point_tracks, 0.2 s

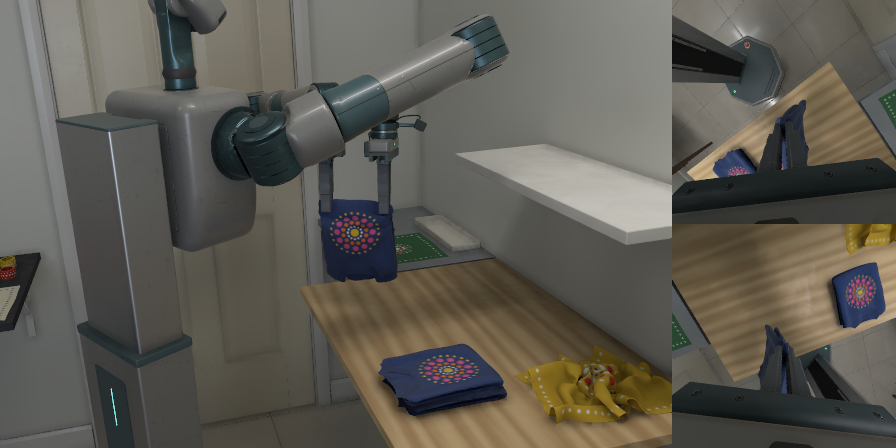R 115 -38 1687, 2 98 21, -25 21 -94, 8. L -22 -42 1720, 2 98 21, 25 -21 95, 7. Base. Camera 764, -5 -95 -30
0: (383.2, 156.5, 1.661)
1: (384.6, 205.9, 1.700)
2: (382.4, 208.1, 1.673)
10: (324.9, 155.9, 1.695)
11: (327.5, 204.4, 1.733)
12: (324.5, 206.5, 1.707)
base: (0.000, 0.000, 0.000)

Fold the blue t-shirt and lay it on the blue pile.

0: (378.3, 156.9, 1.635)
1: (378.8, 207.8, 1.667)
2: (375.5, 209.3, 1.644)
10: (321.3, 154.5, 1.687)
11: (322.8, 204.0, 1.718)
12: (318.7, 205.4, 1.695)
